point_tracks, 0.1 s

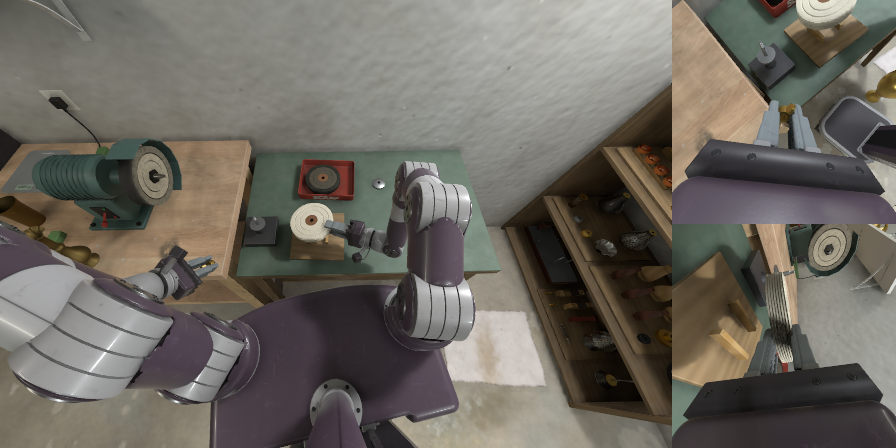R -22 10 875, -92 -25 30, -13 -53 -84, 24. L -350 111 702, 30 -15 94, 67 74 -9, 18. Base. Camera 1688, 0 -48 -87
0: (361.7, 235.4, 0.839)
1: (329.4, 229.3, 0.894)
2: (327.5, 222.6, 0.857)
10: (168.1, 278.9, 0.589)
11: (212.3, 268.5, 0.700)
12: (203.8, 258.2, 0.704)
base: (0.000, 0.000, 0.000)

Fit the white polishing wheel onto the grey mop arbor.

0: (348.9, 234.4, 0.822)
1: (316.4, 224.6, 0.865)
2: (315.4, 221.4, 0.848)
10: (167.9, 279.0, 0.589)
11: (210.2, 266.1, 0.701)
12: (205.6, 260.6, 0.703)
